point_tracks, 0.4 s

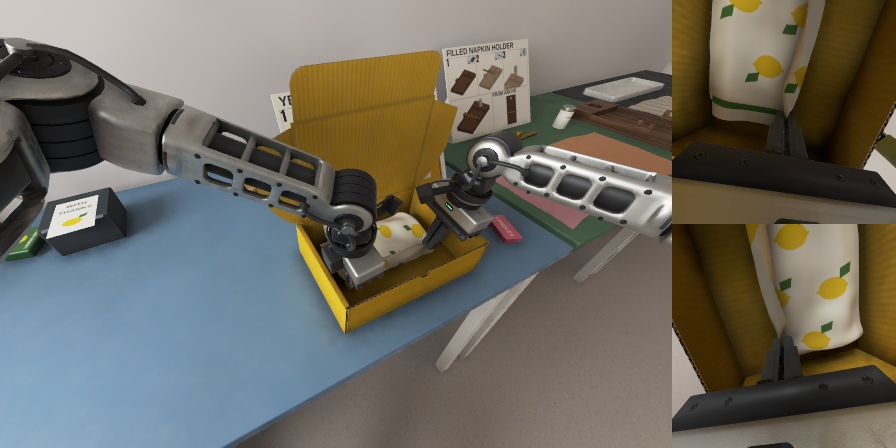R 195 36 549, -21 67 71, -45 -71 54, 3. L 32 92 489, 7 57 82, 45 71 -54, 3. Base. Head 3 43. Camera 438, 0 -73 -68
0: (461.5, 197.5, 0.464)
1: (433.5, 244.9, 0.543)
2: (426.3, 236.6, 0.555)
10: (351.0, 239.1, 0.391)
11: (355.6, 278.6, 0.483)
12: (349.3, 268.2, 0.496)
base: (0.000, 0.000, 0.000)
head: (0.050, 0.750)

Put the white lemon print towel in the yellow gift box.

0: (462.0, 202.9, 0.468)
1: (435.6, 250.8, 0.543)
2: (428.7, 243.3, 0.556)
10: (351.9, 245.0, 0.395)
11: (358.0, 285.3, 0.484)
12: (352.0, 275.6, 0.496)
head: (0.048, 0.750)
